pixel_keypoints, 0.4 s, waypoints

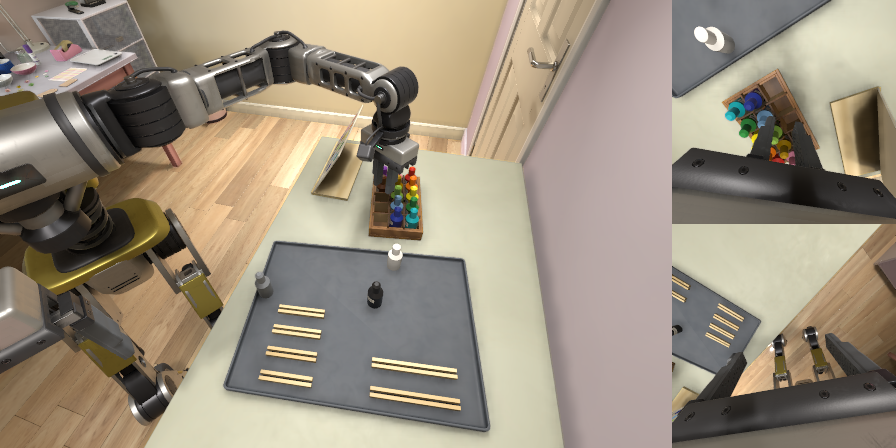R -257 147 274, 4 66 75, -79 49 -38, 110. L 105 -89 672, 3 65 76, -65 -57 51, 26. Base. Camera 560, -4 -66 -75

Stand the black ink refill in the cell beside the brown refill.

R105667500 L549453322535512351552533344 B500500500
